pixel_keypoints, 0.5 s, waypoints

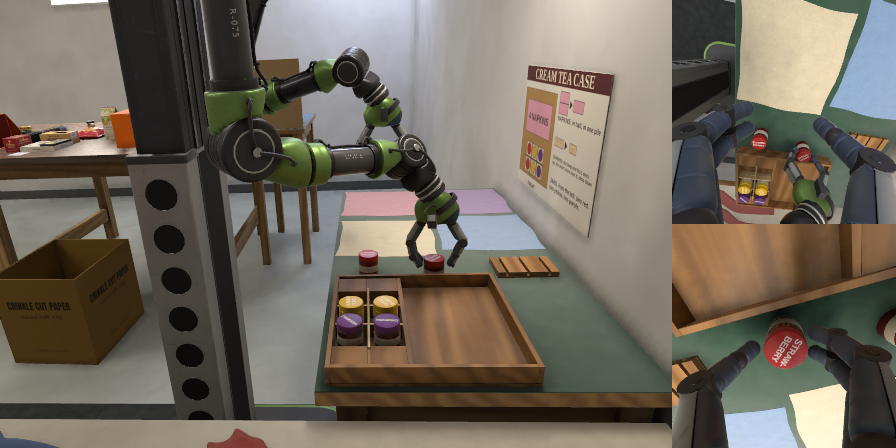R 214 76 1001, 4 93 36, -97 -4 23, 50, tips 0 -34 145, 12 33 147, -12 33 147. L 116 -156 1142, 5 93 35, 100 -5 1, 61, tips 0 40 145, 12 -39 146, -12 -39 146. Base. Camera 487, -5 -93 -35

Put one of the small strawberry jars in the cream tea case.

R599473500610552502585550498t500508500i500490500m500491500 L545331500564404500528406500t500500500i500500500m500500500 B500500500
